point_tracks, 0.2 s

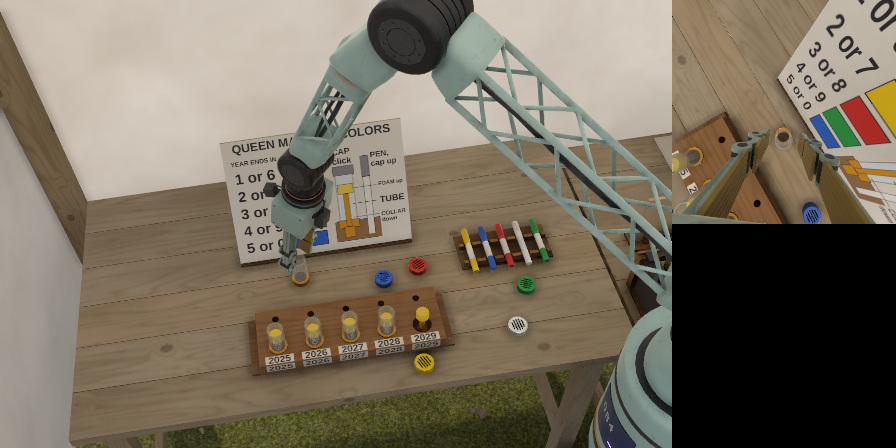R -88 69 1815, -9 56 82, 52 -68 52, 56. Base. Camera 1540, -6 -63 -77
0: (299.2, 223.6, 1.716)
1: (287.4, 265.0, 1.795)
2: (305.5, 241.7, 1.835)
base: (0.000, 0.000, 0.000)

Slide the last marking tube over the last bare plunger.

0: (300.3, 229.4, 1.731)
1: (288.3, 270.1, 1.810)
2: (306.3, 247.0, 1.850)
